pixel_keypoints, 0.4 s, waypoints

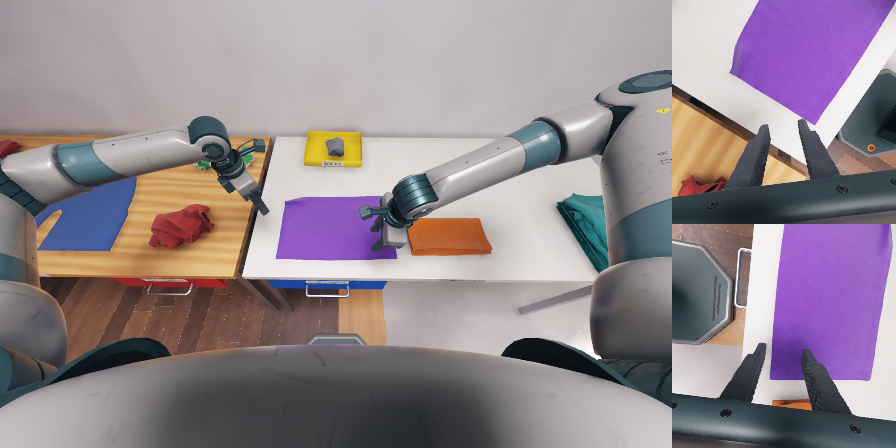R 119 43 675, -14 37 92, 4 -92 38, 50. L -233 -57 692, 10 46 88, 64 65 -41, 40. Base. Head 0 57. Camera 1567, 0 -54 -84

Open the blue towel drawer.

R552499497538537498538504498 L406435497429480497420463497 B435513498 E500500
